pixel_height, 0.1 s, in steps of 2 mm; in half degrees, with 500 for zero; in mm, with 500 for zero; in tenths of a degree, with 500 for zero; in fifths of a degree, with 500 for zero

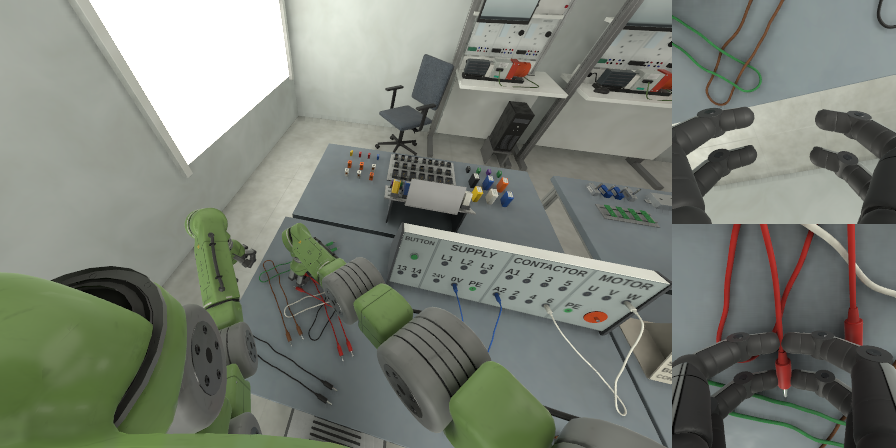R -114 802 401, 1 100 0, -63 1 -78, 0, tips 19 -10 130, 18 6 129, -18 12 131, -18 -12 132. L -321 682 356, 0 100 0, -49 0 -87, 46, tips 18 31 130, 18 -31 131, -18 -31 131, -18 31 131. Base. Head 14 50. Camera 1655, 0 77 64, 100 0 0

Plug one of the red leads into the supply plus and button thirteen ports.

R305275427500500500501t499500500i500501500m500495498r500505498 L239271487500500500501t500500500i500500500m500500500r500501500 B500500500
